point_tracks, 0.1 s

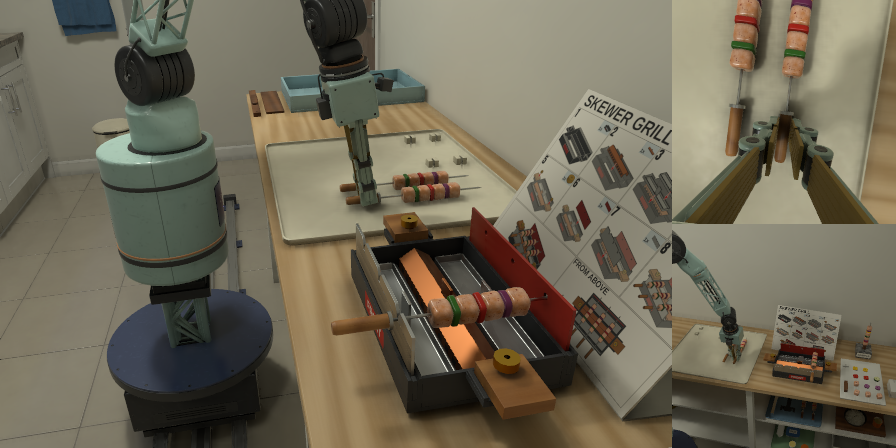R 61 -66 1108, 19 86 47, 18 44 -88, 16. Base. Camera 482, -3 -89 -45
0: (355.3, 134.6, 1.051)
1: (363.4, 186.8, 1.123)
2: (367.4, 193.7, 1.092)
base: (0.000, 0.000, 0.000)

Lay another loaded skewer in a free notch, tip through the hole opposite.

0: (355.3, 134.5, 1.051)
1: (363.7, 187.3, 1.121)
2: (367.1, 193.1, 1.094)
